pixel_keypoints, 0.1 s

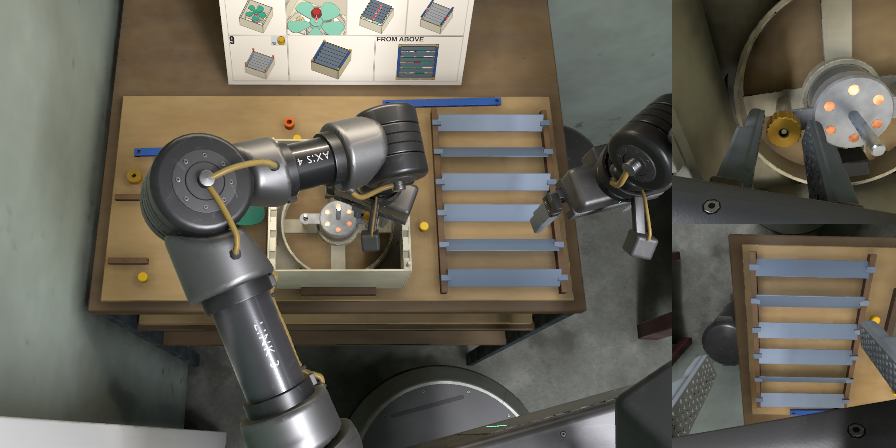R 317 -15 840, -1 31 95, -97 24 -9, 110. L 56 -15 1028, -2 31 95, -93 -35 10, 31. Base. Camera 1045, 1 -31 -95

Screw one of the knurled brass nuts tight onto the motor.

R783428500 L540442500519476500549491500 B500500500
